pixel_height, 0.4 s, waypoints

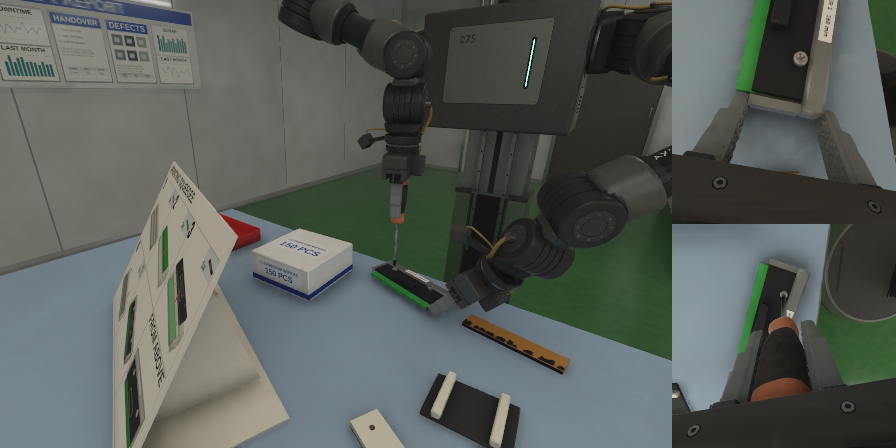R 129 229 675, 0 100 0, 40 0 91, 29. L 214 374 550, -35 79 50, 82 1 57, 58. Base. Camera 392, 0 36 93, 100 0 0

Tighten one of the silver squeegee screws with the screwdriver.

R397208164500386500471 L447302017500500500490 B500500500
